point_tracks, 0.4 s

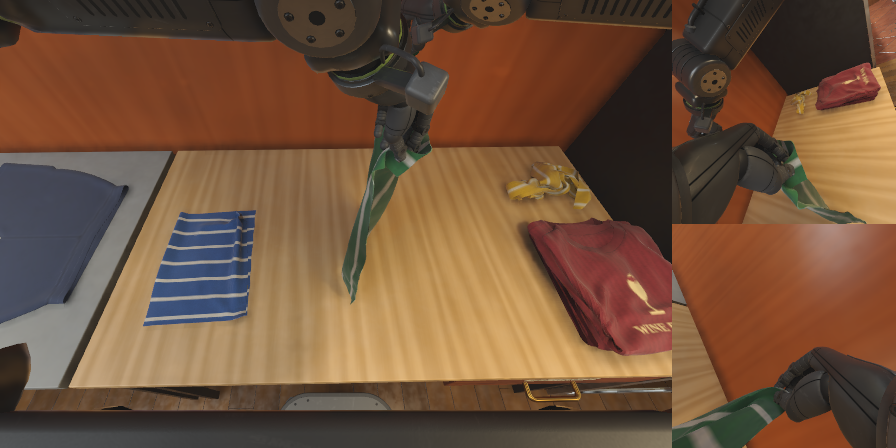R 117 -286 471, 0 26 97, -42 -88 23, 0, tips 13 38 101, 18 48 105, 4 47 105, -11 42 102, -23 44 92. L 73 -81 327, 1 61 79, -72 55 -42, 0, tips 15 -41 101, 17 -52 106, 2 -47 105, -11 -43 102, -24 -44 92. Base. Head 0 54. Camera 1468, 0 -58 -81
0: (428.0, -27.7, 0.355)
1: (407.7, 56.8, 0.468)
2: (402.0, 48.0, 0.473)
3: (0.013, 0.038, 0.101)
4: (0.018, 0.048, 0.105)
5: (0.004, 0.047, 0.105)
6: (-0.011, 0.042, 0.102)
7: (-0.023, 0.044, 0.092)
10: (421.8, 35.6, 0.232)
11: (391.9, 157.1, 0.323)
12: (402.7, 149.4, 0.331)
13: (0.015, -0.041, 0.101)
14: (0.017, -0.052, 0.106)
15: (0.002, -0.047, 0.105)
16: (-0.011, -0.043, 0.102)
17: (-0.024, -0.044, 0.092)
base: (0.000, 0.000, 0.000)
head: (-0.001, 0.950)

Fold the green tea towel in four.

0: (419.3, -21.1, 0.360)
1: (402.1, 61.1, 0.473)
2: (395.3, 52.7, 0.478)
3: (0.018, 0.070, 0.079)
4: (0.016, 0.025, 0.093)
5: (0.005, 0.034, 0.098)
7: (-0.023, 0.043, 0.092)
10: (464.0, 45.2, 0.236)
11: (423.0, 166.0, 0.322)
12: (433.4, 159.0, 0.330)
13: (0.019, -0.071, 0.078)
14: (0.016, -0.025, 0.093)
15: (0.004, -0.036, 0.099)
head: (-0.002, 0.949)
